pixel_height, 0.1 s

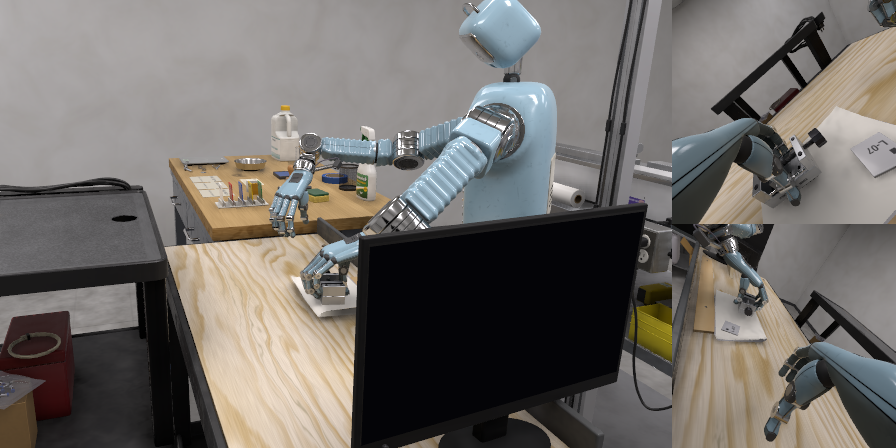R -97 466 1611, 12 99 10, -40 14 -90, 81, tips 16 40 127, 25 137 127, 6 138 127, -11 139 122, -28 141 106. L -1 519 1271, 0 100 0, 98 0 19, 52, tips 16 -52 129, 24 -120 128, 7 -120 127, -11 -120 122, -28 -120 106. Camera 562, 1 27 96, 100 -3 0

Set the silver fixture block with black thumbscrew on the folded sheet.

R297225096t500500500i500500500m500500500r500500500l500501500 L332290036500500500485t500488500i500510499m500505499r500503500l500501500
